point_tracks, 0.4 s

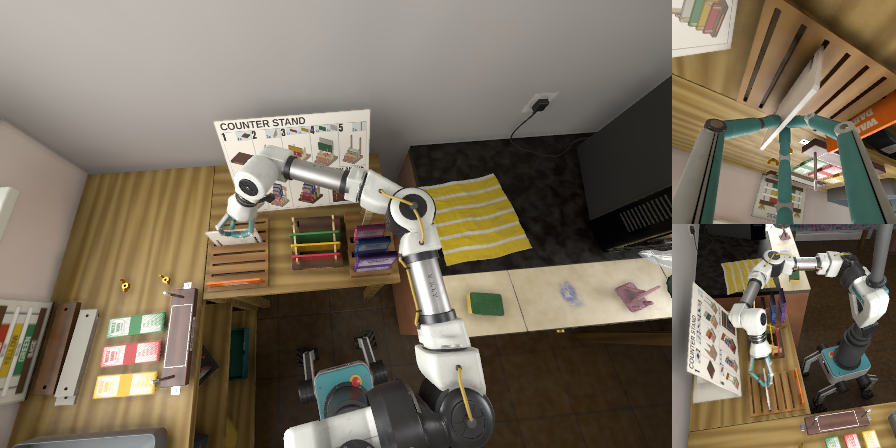R -326 27 837, -49 46 74, 9 87 -48, 3, tips 0 -11 199, 6 4 199, -4 4 199. Camera 890, 0 -37 -93
0: (238.9, 212.9, 0.747)
1: (230.7, 228.3, 0.842)
2: (230.0, 234.8, 0.831)
3: (0.000, -0.011, 0.199)
4: (0.006, 0.004, 0.199)
5: (-0.004, 0.004, 0.199)

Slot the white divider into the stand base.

0: (237.2, 210.8, 0.732)
1: (229.5, 222.2, 0.835)
2: (227.7, 238.0, 0.809)
3: (0.000, 0.015, 0.188)
4: (-0.023, -0.014, 0.183)
5: (0.025, -0.014, 0.182)
